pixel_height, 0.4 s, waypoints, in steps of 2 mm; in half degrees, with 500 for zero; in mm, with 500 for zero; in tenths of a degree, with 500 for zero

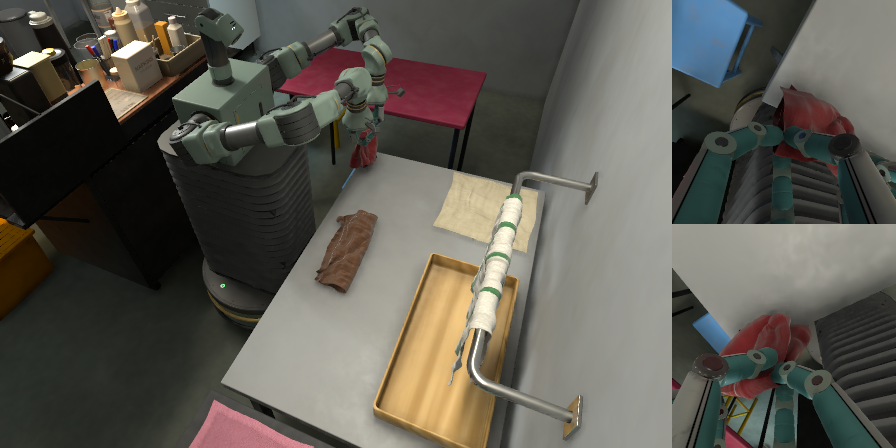R 40 865 1163, 6 99 13, -99 7 -9, 15, tips 0 -15 144, -10 -4 140, -16 10 143. L 86 868 1269, -6 99 -13, 59 -7 -80, 3, tips 0 9 145, 10 -5 143, -7 -6 145. Base. Camera 1769, -3 73 68, 100 4 0

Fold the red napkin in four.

R345139450500500500497t500503499i499498499m503498499 L358122448500500500497t500493497i494503497m508507495 B500500500
